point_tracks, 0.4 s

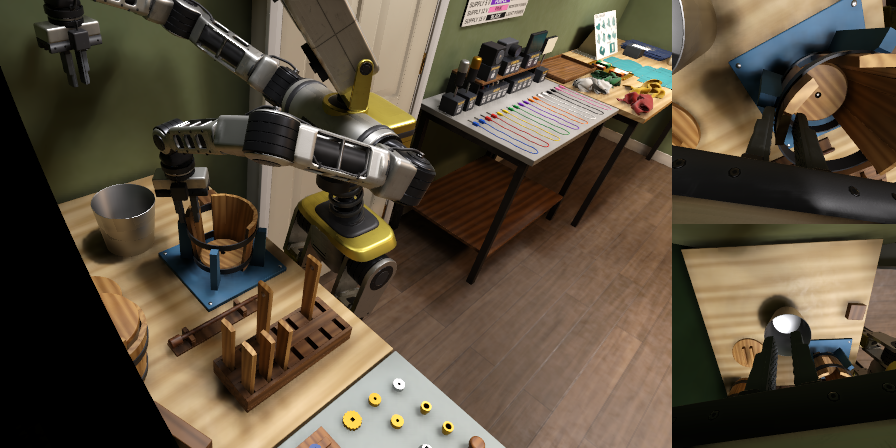R -561 -315 1022, -14 77 62, 57 -45 69, 16. L -341 -18 1091, -3 77 63, 100 -4 9, 22. Base. Camera 864, 14 -77 -62
0: (65.7, 21.1, 0.947)
1: (69.7, 80.2, 1.009)
2: (85.5, 76.3, 1.034)
10: (179.1, 172.0, 1.015)
11: (197.5, 215.1, 1.093)
12: (179.2, 215.7, 1.090)
base: (0.000, 0.000, 0.000)

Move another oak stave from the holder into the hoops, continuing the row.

0: (65.7, 20.9, 0.947)
1: (69.6, 80.1, 1.009)
2: (85.5, 76.2, 1.034)
10: (177.5, 164.3, 1.002)
11: (196.2, 208.3, 1.080)
12: (177.7, 208.9, 1.077)
